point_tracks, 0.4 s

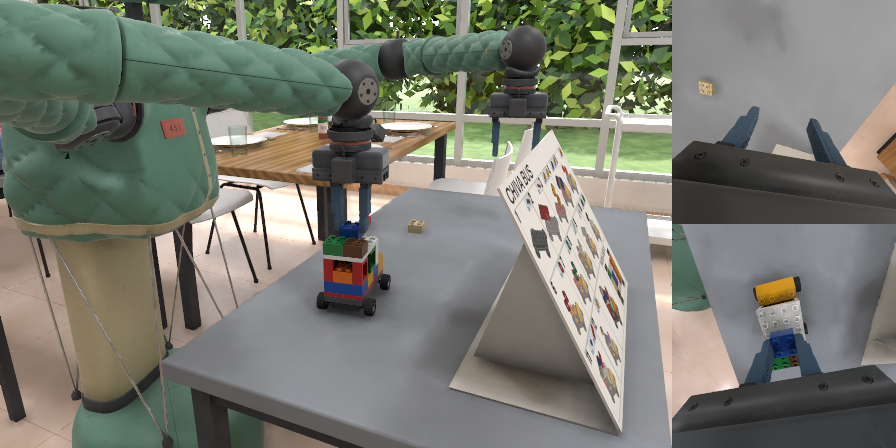R 25 -1 848, 2 95 32, 94 9 -32, 30. L 382 -156 1134, 3 95 32, 94 8 -33, 67. Base. Camera 1154, -2 -95 -32
0: (349.4, 148.2, 0.809)
1: (335.6, 221.2, 0.855)
2: (365.6, 223.8, 0.840)
10: (518.2, 92.7, 1.095)
11: (535.2, 150.9, 1.119)
12: (492.3, 149.4, 1.148)
base: (0.000, 0.000, 0.000)

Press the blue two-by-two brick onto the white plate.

0: (349.2, 154.8, 0.811)
1: (338.4, 227.5, 0.856)
2: (362.4, 229.7, 0.843)
10: (518.3, 92.7, 1.095)
11: (535.3, 151.0, 1.119)
12: (492.3, 149.4, 1.148)
